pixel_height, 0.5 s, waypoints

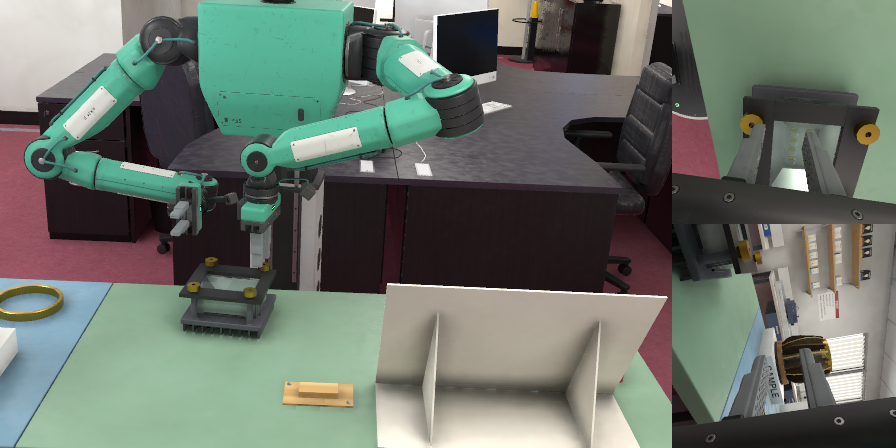R -321 680 1759, -13 0 -99, 0 -100 0, 30. L -122 673 1579, 0 100 1, -23 0 -97, 36. Base. Camera 805, 1 35 93, 100 -4 0

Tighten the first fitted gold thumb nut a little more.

R175222125 L263252126500421499500 B500500500
